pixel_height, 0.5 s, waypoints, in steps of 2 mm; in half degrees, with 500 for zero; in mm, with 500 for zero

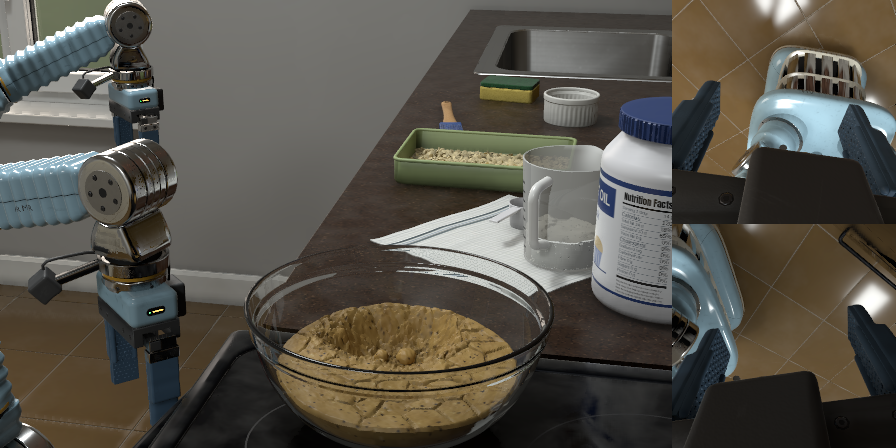R -200 542 982, 0 100 0, 53 0 -85, 94. L -327 512 1700, 0 100 0, 53 0 -85, 94. Camera 1380, 0 35 94, 100 1 0

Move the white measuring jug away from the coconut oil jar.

R142372429 L136146444
